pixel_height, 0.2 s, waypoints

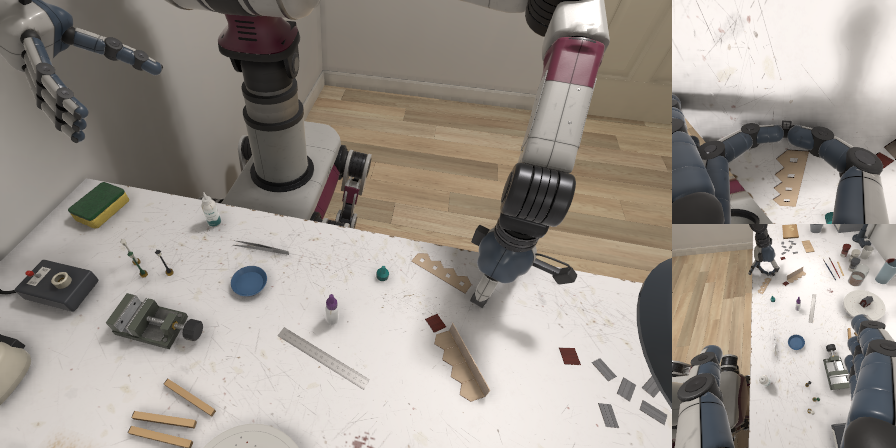R -292 258 469, 77 58 -26, -31 -3 -95, 126, tips 0 -75 145, 23 74 147, 0 74 147, -23 74 147. L 255 587 366, 0 100 0, -63 1 -78, 3, tips 0 13 129, 23 -98 133, 0 -8 131, -23 -95 136. Camera 588, -1 75 67, 100 1 0

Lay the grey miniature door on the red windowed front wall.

R113089329 L486290000500500500497t500497498i500505504m500506497r500506504
